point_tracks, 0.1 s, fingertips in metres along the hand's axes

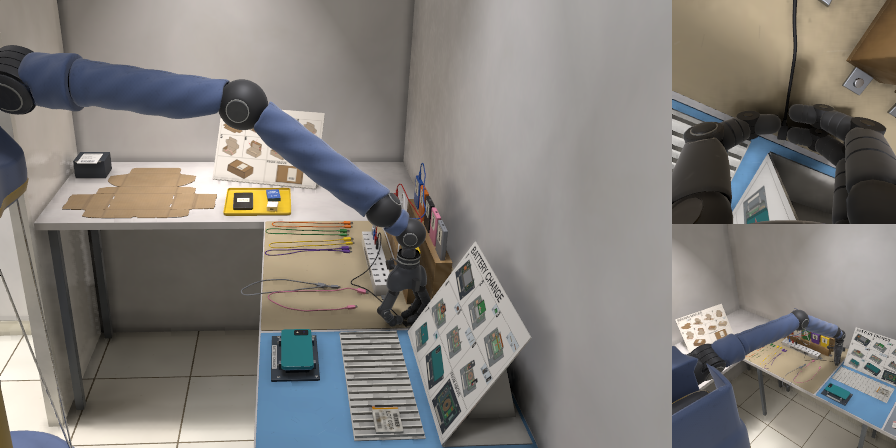R 179 262 1873, -3 91 42, 88 -18 44, 8, tips 0 -15 156, 15 15 158, -15 15 158. Base. Camera 1012, 3 -91 -42
0: (405.3, 282.3, 1.822)
1: (397.6, 322.6, 1.866)
2: (406.3, 320.1, 1.879)
3 thumb: (0.000, -0.015, 0.156)
4 index: (0.015, 0.015, 0.158)
5 middle: (-0.015, 0.015, 0.158)
base: (0.000, 0.000, 0.000)

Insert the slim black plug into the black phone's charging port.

0: (404.9, 283.1, 1.823)
1: (397.1, 323.3, 1.868)
2: (405.7, 320.9, 1.880)
3 thumb: (0.000, -0.016, 0.157)
4 index: (0.015, 0.015, 0.159)
5 middle: (-0.015, 0.014, 0.158)
